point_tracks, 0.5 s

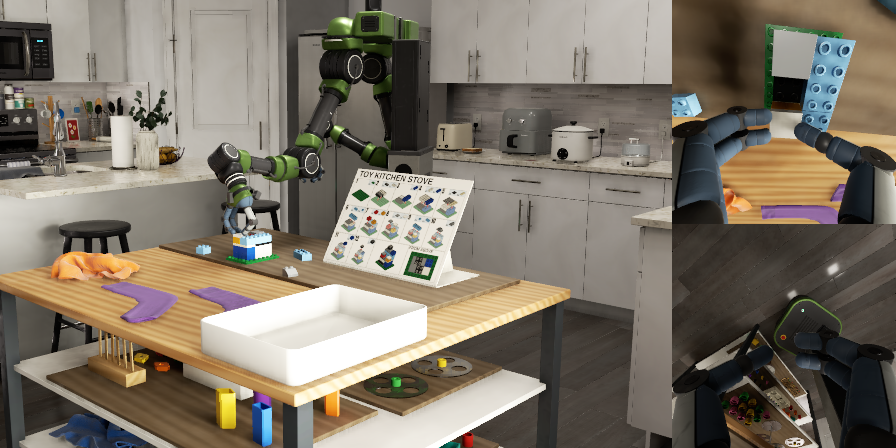R -112 -169 3310, 0 98 17, 94 -6 34, 21, tips 0 -19 129, 12 18 131, -12 18 131. L -283 34 2397, 0 99 17, 72 12 -68, 21, tips 0 19 127, 12 -20 130, -12 -20 130. Base. Camera 1410, 0 -98 -18
0: (307.5, 152.4, 3.289)
1: (302.9, 181.9, 3.303)
2: (312.4, 181.5, 3.317)
3: (0.000, -0.019, 0.129)
4: (0.012, 0.018, 0.131)
5: (-0.012, 0.018, 0.131)
10: (238.6, 194.4, 2.377)
11: (243.9, 235.4, 2.383)
12: (234.9, 233.7, 2.412)
13: (0.000, 0.019, 0.127)
14: (0.012, -0.020, 0.130)
15: (-0.012, -0.020, 0.130)
base: (0.000, 0.000, 0.000)

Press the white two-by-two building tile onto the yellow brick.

0: (307.4, 152.4, 3.289)
1: (302.9, 181.9, 3.303)
2: (312.3, 181.5, 3.317)
4: (0.012, 0.018, 0.130)
10: (238.8, 195.5, 2.378)
11: (244.1, 236.5, 2.385)
12: (235.2, 234.6, 2.413)
13: (0.000, 0.020, 0.126)
